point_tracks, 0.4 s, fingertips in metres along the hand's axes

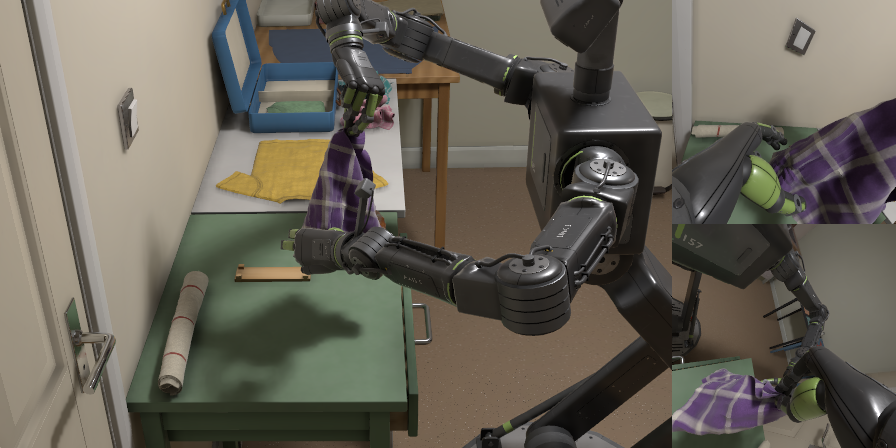R 33 -170 1612, -24 93 28, 62 37 -69, 0, tips 11 36 124, 18 50 125, 5 51 124, -10 43 56, -22 42 51. L -25 29 1610, 9 0 100, 100 2 -9, 78, tips 15 -1 125, 24 -93 125, 7 -93 125, -10 -40 66, -21 -39 59. Base. Camera 1828, -3 -87 -50
0: (371.0, 61.1, 1.579)
1: (350.3, 125.6, 1.619)
2: (357.4, 129.0, 1.605)
3 thumb: (0.011, 0.036, 0.124)
4 index: (0.018, 0.050, 0.125)
5 middle: (0.005, 0.051, 0.124)
6 ring: (-0.010, 0.043, 0.056)
7 little: (-0.022, 0.042, 0.051)
10: (313.0, 240.4, 1.490)
11: (348.4, 240.0, 1.605)
12: (293.5, 238.8, 1.614)
13 thumb: (0.015, -0.001, 0.125)
14 index: (0.024, -0.093, 0.125)
15 middle: (0.007, -0.093, 0.125)
16 ring: (-0.010, -0.040, 0.066)
17 little: (-0.021, -0.039, 0.059)
base: (0.000, 0.000, 0.000)

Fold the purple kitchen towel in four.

0: (370.9, 60.6, 1.579)
1: (350.2, 125.2, 1.619)
2: (357.3, 128.5, 1.605)
3 thumb: (0.018, 0.059, 0.115)
4 index: (0.020, 0.035, 0.119)
5 middle: (0.005, 0.042, 0.119)
7 little: (-0.021, 0.042, 0.051)
10: (312.7, 238.2, 1.495)
11: (348.1, 238.0, 1.610)
12: (293.3, 236.9, 1.619)
14 index: (0.024, -0.094, 0.125)
15 middle: (0.007, -0.094, 0.125)
16 ring: (-0.010, -0.040, 0.065)
